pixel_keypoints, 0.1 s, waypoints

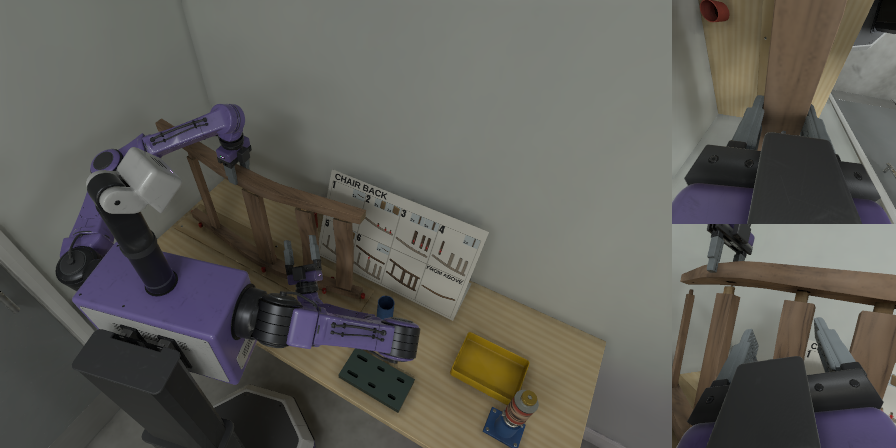R -107 54 1329, -15 -97 17, 91 -20 -36, 74. L -296 -152 1359, -2 63 78, -53 65 -54, 48. Base. Camera 1381, -3 -65 -76

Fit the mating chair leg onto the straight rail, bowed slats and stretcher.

R469585500450530500477521500 L397380501397433502409417498 B500500501
